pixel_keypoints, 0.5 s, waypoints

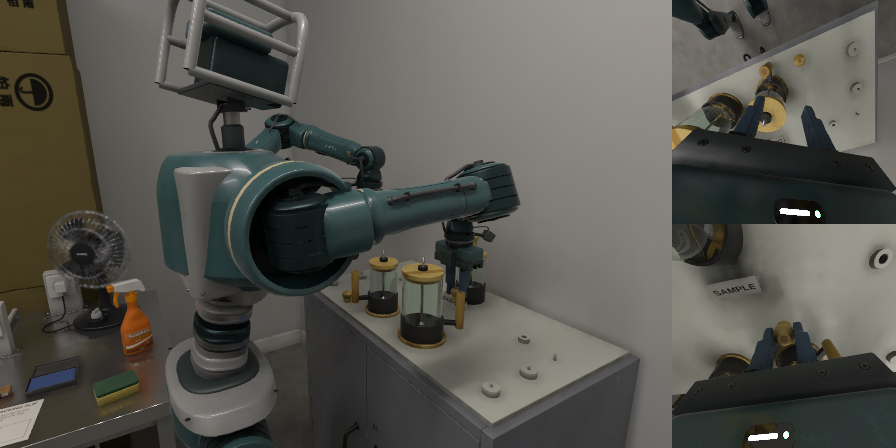R 297 166 972, 3 97 24, 53 19 -83, 26. L 79 38 1041, -3 97 24, 11 -23 97, 52. Base. Camera 487, -2 -97 -23

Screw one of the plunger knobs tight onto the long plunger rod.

R618472466611545454620547479 L521457525509520507529527527 B500500500
